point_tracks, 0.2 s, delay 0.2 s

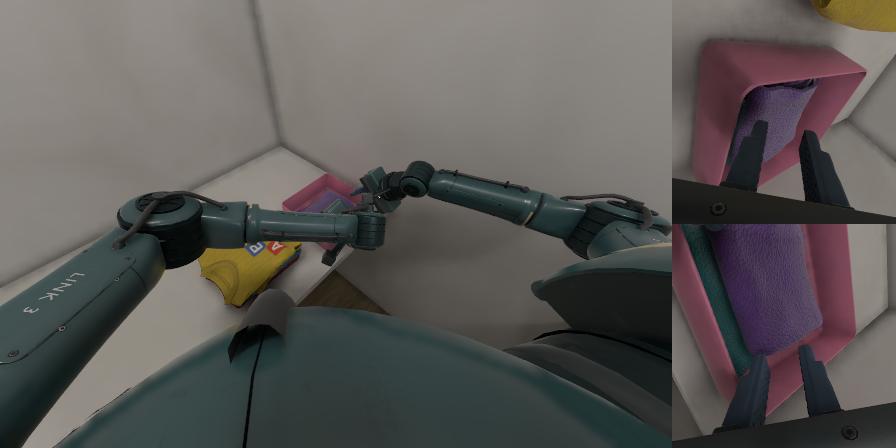R 64 -75 656, -53 10 84, -53 -81 -24, 26. L -12 -9 599, -34 -9 94, -61 -74 -29, 29. Base. Head -14 50. Camera 1335, 0 -64 -77
0: (386.5, 188.0, 0.555)
1: (360.9, 204.0, 0.662)
2: (352.9, 190.7, 0.651)
10: (347.9, 223.9, 0.487)
11: (324.7, 212.8, 0.592)
12: (335.9, 226.3, 0.606)
base: (0.000, 0.000, 0.000)
head: (-0.245, 0.873)

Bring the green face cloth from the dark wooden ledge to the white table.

0: (383.2, 175.4, 0.527)
1: (361.3, 199.8, 0.634)
2: (350.6, 184.5, 0.628)
10: (346.0, 213.5, 0.460)
11: (324.1, 207.9, 0.570)
12: (337.3, 222.8, 0.580)
